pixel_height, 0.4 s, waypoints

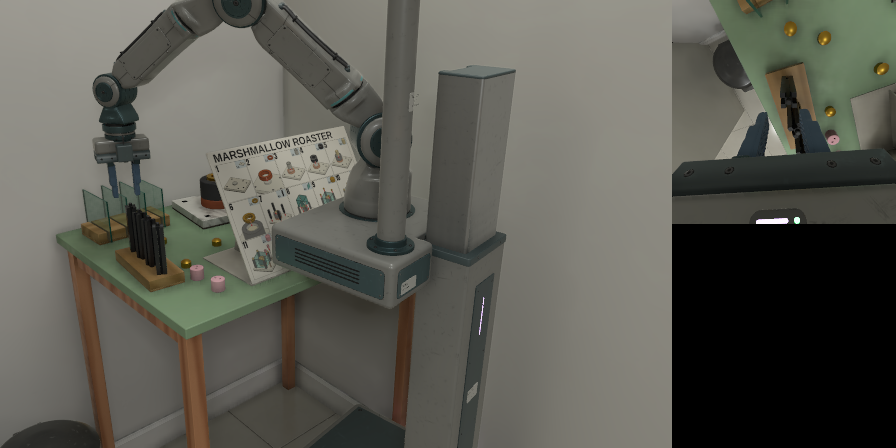R -461 440 1289, -1 100 0, 89 1 46, 35. Base. Camera 617, 1 37 93, 100 -2 0

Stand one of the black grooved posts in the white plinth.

R129188177500502500500 B503500503
